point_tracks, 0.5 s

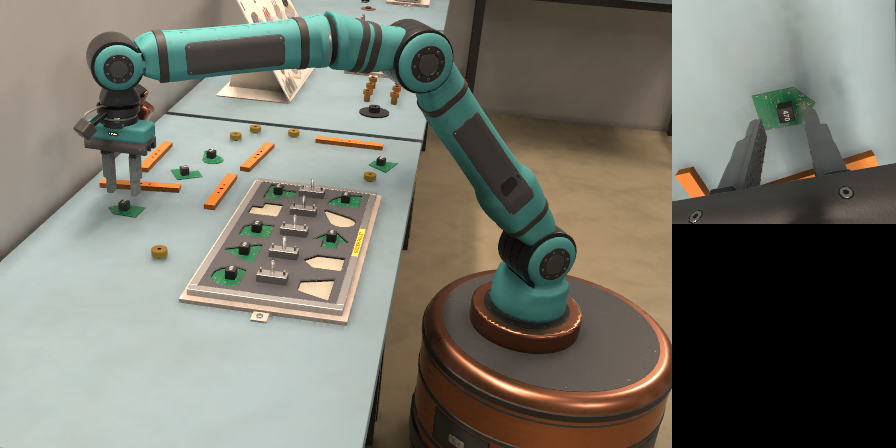R -373 -66 1434, -5 89 44, -98 -14 17, 34. Camera 647, 6 -89 -44
0: (118.1, 120.7, 1.380)
1: (136.9, 187.6, 1.429)
2: (108.3, 183.5, 1.438)

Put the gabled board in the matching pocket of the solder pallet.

0: (117.7, 125.9, 1.386)
1: (136.3, 192.4, 1.435)
2: (108.0, 188.2, 1.444)
